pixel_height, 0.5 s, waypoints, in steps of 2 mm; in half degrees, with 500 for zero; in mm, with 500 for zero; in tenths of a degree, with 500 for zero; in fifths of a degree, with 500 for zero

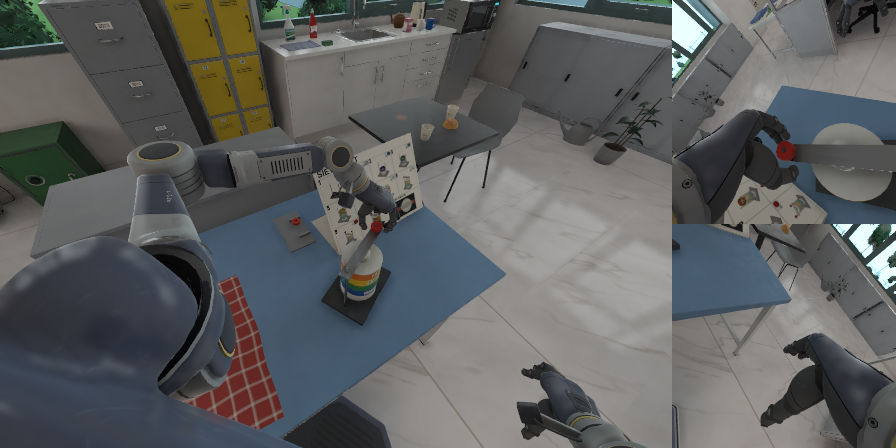R 392 610 65, 0 100 0, 49 0 87, 96, tips 15 -12 123, 21 102 125, 4 107 125, -12 107 122, -28 105 102. L 106 494 433, -1 100 0, -100 -1 3, 42, tips 15 -18 124, 24 -75 125, 6 -75 125, -10 -41 66, -21 -39 59. Base. Head 30 48. Camera 1512, 0 75 67, 100 0 0

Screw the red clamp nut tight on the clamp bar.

R528399451t500500500i500504498r500500500l500500499 L376226509501424500500t500499500i500499500m500499500r500500500l500500499 B500500500
